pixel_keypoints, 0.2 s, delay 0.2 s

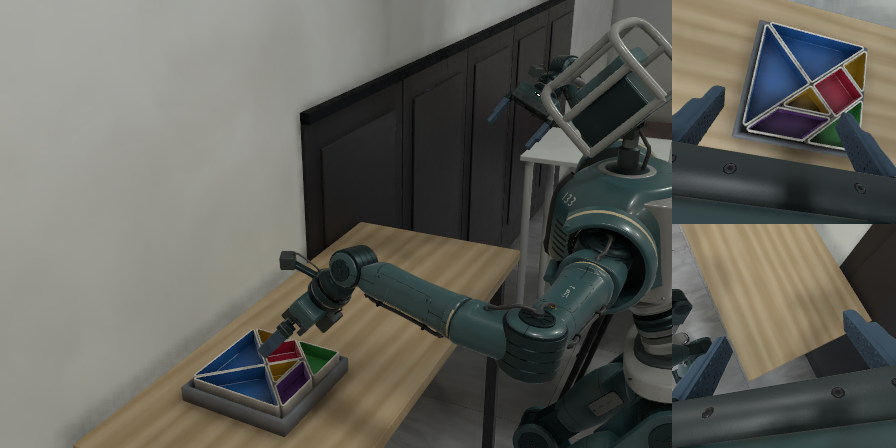R 430 -228 1845, -66 75 -1, -66 -57 48, 110. L -86 188 1295, -55 58 60, 50 -35 80, 110. Base. Camera 841, -3 -92 -39

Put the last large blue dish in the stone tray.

done
